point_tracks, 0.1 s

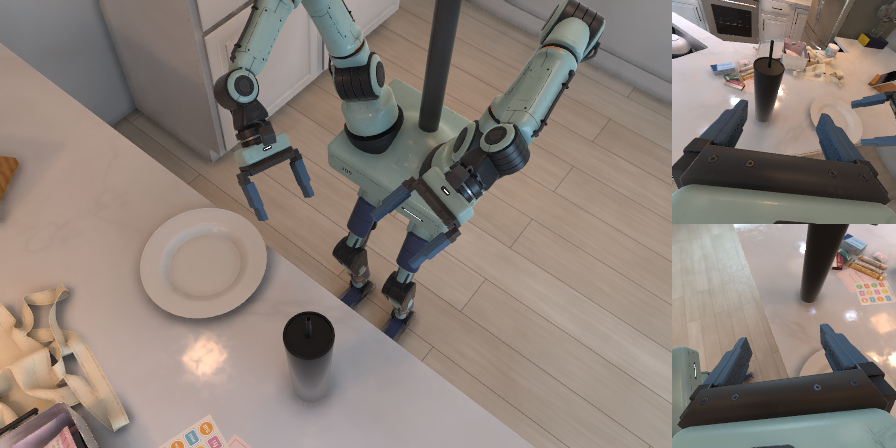R -96 -40 1154, 37 90 22, -79 43 -44, 94. L 101 22 1014, -77 63 11, -55 -73 40, 94. Camera 1186, 2 -54 -84
0: (258.3, 142.1, 1.127)
1: (308.3, 189.2, 1.178)
2: (258.1, 214.5, 1.129)
10: (453.2, 189.5, 1.002)
11: (376.1, 211.1, 1.037)
12: (417.0, 262.2, 0.992)

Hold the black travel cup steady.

0: (271.0, 179.4, 1.124)
1: (317.2, 229.6, 1.171)
2: (263.4, 251.4, 1.127)
10: (425.1, 205.1, 1.004)
11: (349.7, 232.1, 1.029)
12: (395.1, 280.2, 0.984)
